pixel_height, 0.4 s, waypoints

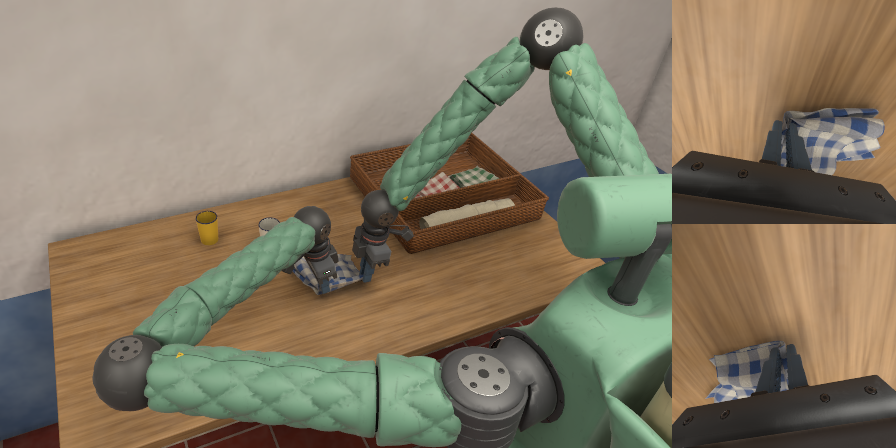R 110 983 1015, -9 100 -4, 39 0 -92, 10. L 5 985 974, 16 99 7, -40 -1 92, 8. Base. Camera 1019, 2 63 78, 100 -4 0

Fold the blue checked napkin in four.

R366276036500501500523 L324287034500501500525 B500499500
